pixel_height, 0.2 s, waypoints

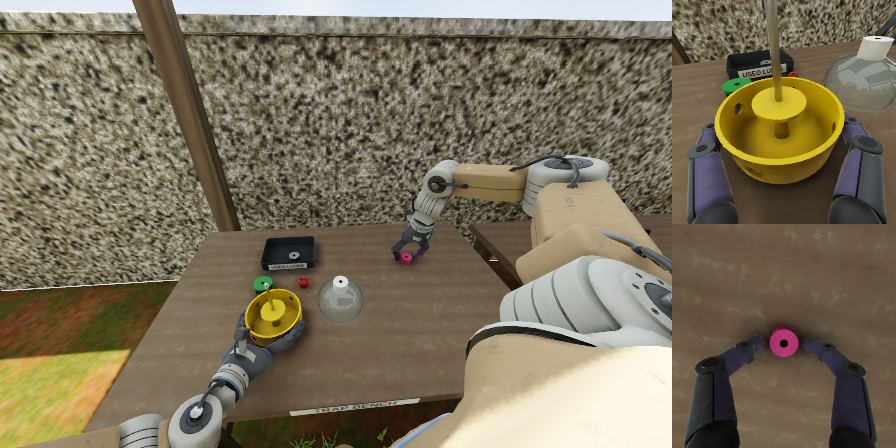R 235 514 546, -4 98 20, 98 0 19, 46, tips 0 -32 146, 0 31 147. L -151 505 312, 23 29 93, 97 0 -24, 126, tips 0 67 147, 0 -75 146. Base. Head -41 35. Camera 542, 0 58 82, 100 0 0

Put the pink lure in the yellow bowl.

R406257021500500500501t500500500i500501500 L273319037500500500485t500483503i500525507
